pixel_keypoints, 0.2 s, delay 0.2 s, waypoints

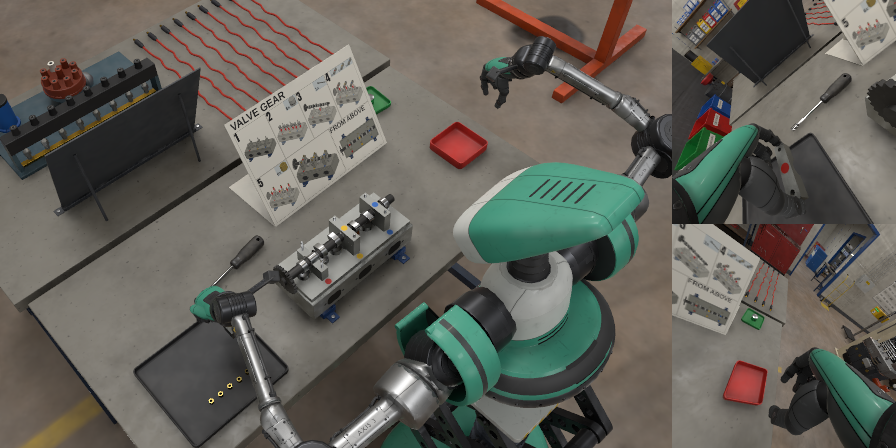R 385 -313 1678, 2 61 79, -43 -71 56, 22, tips 15 21 124, 16 72 125, 6 44 74, -10 40 66, -21 39 60. L -242 205 1469, 3 61 79, 69 56 -46, 54, tips 15 0 125, 16 -94 126, 7 -45 62, -10 -43 56, -22 -42 51. Base. Camera 1404, -2 -61 -80

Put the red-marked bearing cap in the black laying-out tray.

R662251500659317500649302500t500500500i500500500m500500500r500500500l500500500 L375630532392684533376658527t501484501i500515501m500501501r500500500l501501502 B500501500
